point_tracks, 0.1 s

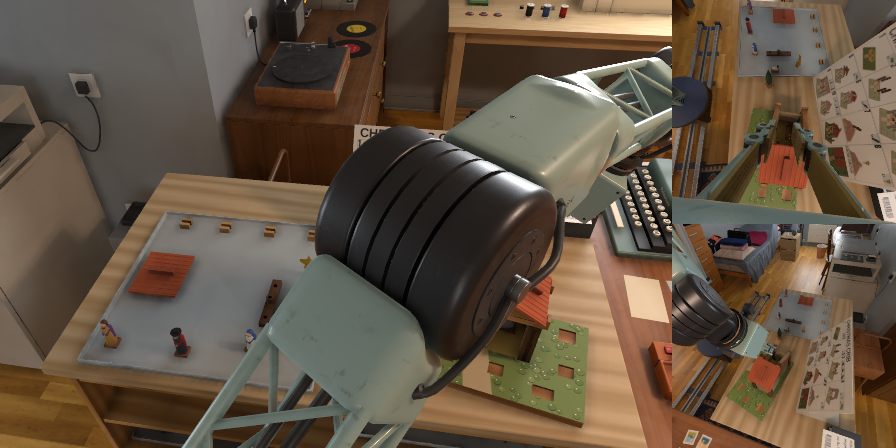R 263 35 899, -39 56 73, 34 -65 68, 32. Base. Camera 888, -2 -74 -67
0: (542.2, 201.7, 0.811)
1: (491.2, 255.1, 0.881)
2: (495.8, 233.9, 0.917)
base: (0.000, 0.000, 0.000)

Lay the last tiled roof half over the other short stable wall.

0: (500.3, 192.5, 0.819)
1: (456.0, 248.4, 0.888)
2: (461.3, 227.5, 0.924)
